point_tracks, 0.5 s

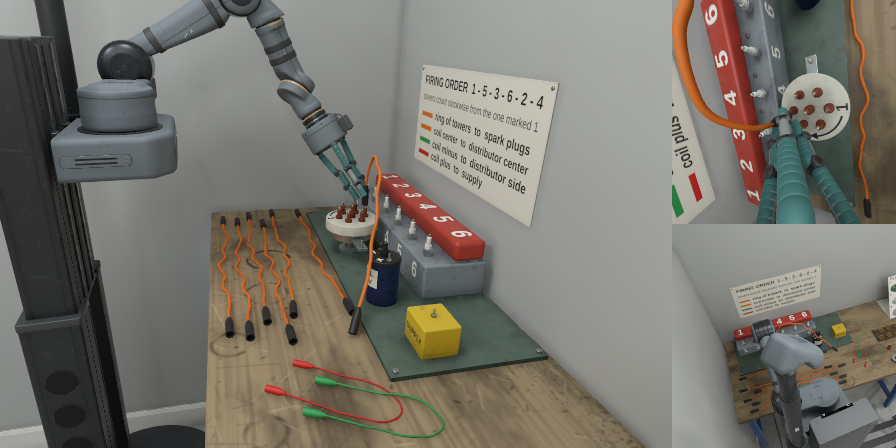R 62 -81 1163, 54 83 14, -65 52 -56, 20. Base. Camera 515, 3 -93 -37
0: (333.9, 149.8, 1.145)
1: (364.4, 186.9, 1.174)
2: (354.6, 194.4, 1.151)
base: (0.000, 0.000, 0.000)

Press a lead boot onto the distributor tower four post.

0: (334.5, 146.8, 1.141)
1: (363.1, 185.6, 1.168)
2: (355.5, 191.2, 1.151)
